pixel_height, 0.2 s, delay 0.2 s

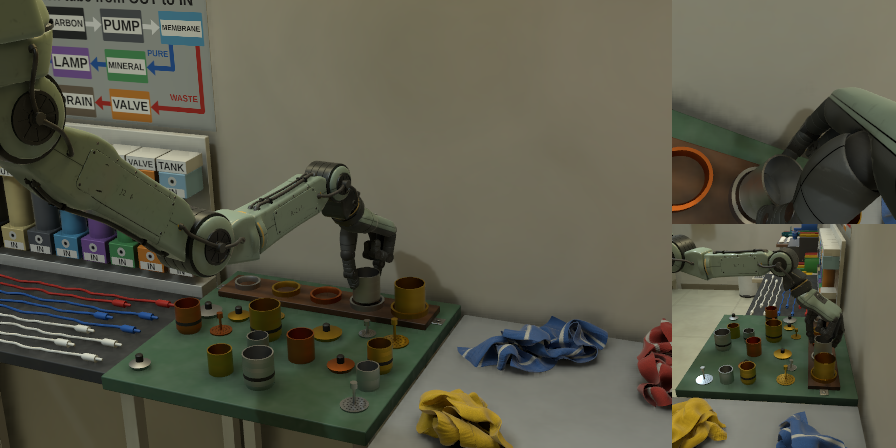R 30 816 1850, 0 100 0, 66 0 75, 32, tips 20 21 148, 19 89 150, 8 54 76, -13 51 67. Base. Camera 895, -1 36 93, 100 4 0

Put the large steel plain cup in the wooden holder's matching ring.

R366279066500500500485t501514498i502487498m500499501r500499501 B500500500
